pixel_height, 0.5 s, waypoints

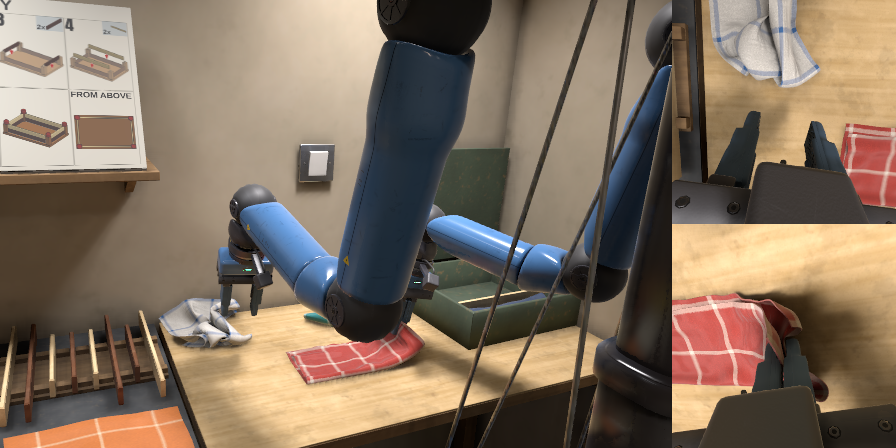R 150 496 1060, -19 98 -5, 89 20 40, 6. L -159 441 995, -14 95 27, 95 6 30, 44. Base. Camera 549, 1 26 97, 100 -5 0

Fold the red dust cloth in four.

R397304095498498519495 L238306108
